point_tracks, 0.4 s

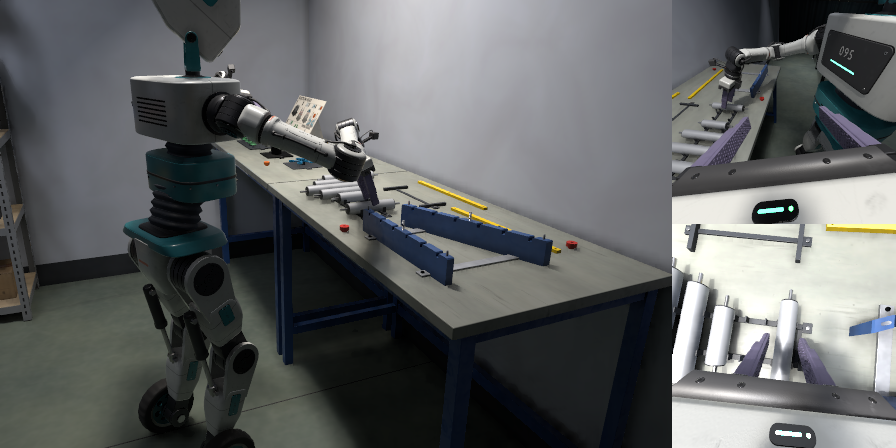R 117 -87 1729, 31 80 51, 40 37 -84, 54. L -315 -375 1789, 44 64 -62, -81 0 -58, 128. Base. Camera 523, 1 -95 -32
0: (359.5, 166.7, 1.668)
1: (364.8, 193.6, 1.760)
2: (374.8, 200.9, 1.698)
10: (233.7, 98.5, 1.864)
11: (224.7, 112.7, 1.746)
12: (263.7, 118.1, 1.832)
base: (0.000, 0.000, 0.000)

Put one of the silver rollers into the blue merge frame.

0: (359.3, 175.5, 1.676)
1: (364.6, 201.7, 1.769)
2: (374.5, 209.4, 1.708)
10: (233.7, 98.5, 1.864)
11: (224.7, 112.7, 1.746)
12: (263.6, 118.0, 1.832)
